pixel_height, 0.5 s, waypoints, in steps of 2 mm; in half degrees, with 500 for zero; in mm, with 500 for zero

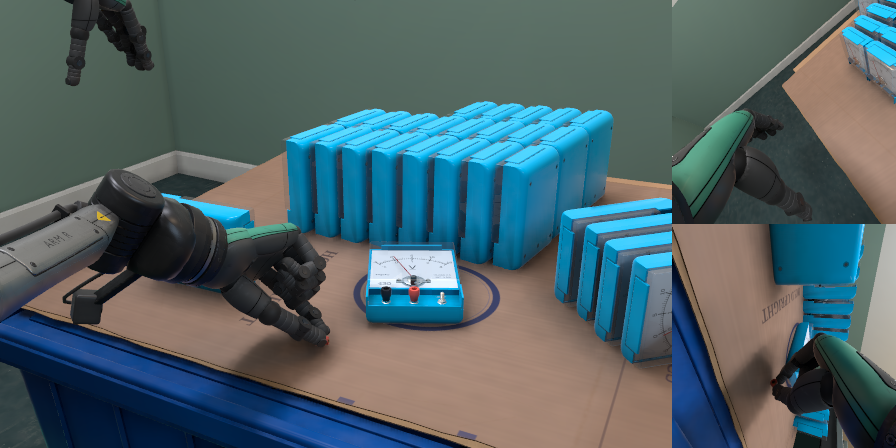R -30 352 583, 70 70 -14, 19 0 98, 0, tips 15 39 124, 17 55 125, 6 44 66, -9 40 59, -21 39 54. L -298 162 932, 0 100 0, -55 0 -83, 96, tips 15 12 123, 21 -106 124, 4 -106 125, -13 -107 122, -28 -104 102. Camera 992, -1 39 92, 100 3 0

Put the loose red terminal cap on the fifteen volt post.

R341279344524517532500t501503499i500497499m500500500r499502501l500500499 L110067415
